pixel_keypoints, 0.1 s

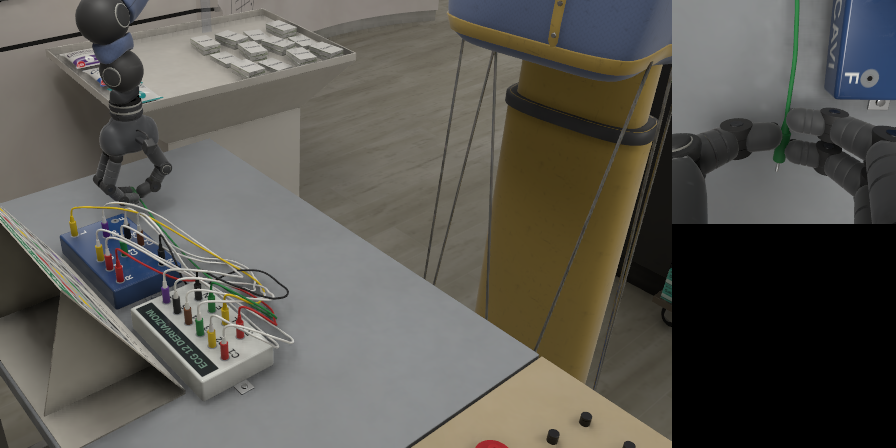R -394 -53 1521, -4 84 54, -79 30 -53, 2, tips 0 -13 158, 15 11 159, -15 12 160. Base. Camera 836, 3 -84 -54

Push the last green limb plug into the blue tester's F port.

R285337479299425470291428472t500503499i500497499m500496499 B500500500
